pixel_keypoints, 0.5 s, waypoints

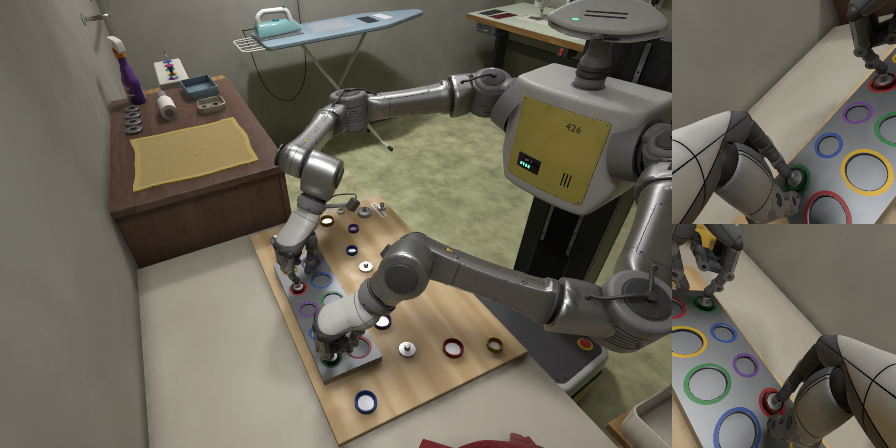R -77 111 914, 5 80 60, -68 47 -56, 9, tips 16 32 134, 17 68 135, 7 47 78, -11 43 71. L 5 229 756, 3 78 63, 99 -10 7, 9, tips 16 -32 134, 17 -68 135, 6 -47 80, -11 -43 71. Base. Camera 713, -7 -78 -62

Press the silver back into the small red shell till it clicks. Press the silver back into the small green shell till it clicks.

R470491507483546514469561505t499490500i500512501m500501503r500500499 L504628459520690464496695463t499512500i499486500m500500500r500500500 B500500500
